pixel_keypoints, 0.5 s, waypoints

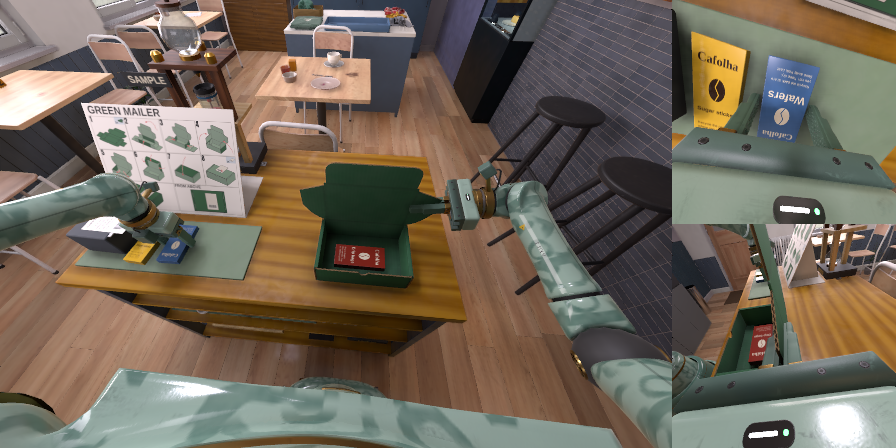R 186 -41 528, -96 4 28, 12 -85 52, 2. L -438 48 618, 0 51 86, 100 7 -4, 66. Base. Head 6 53. Camera 1347, 0 -61 -80

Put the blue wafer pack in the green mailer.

R634469503578478507577470500 L310490501356526501329523501
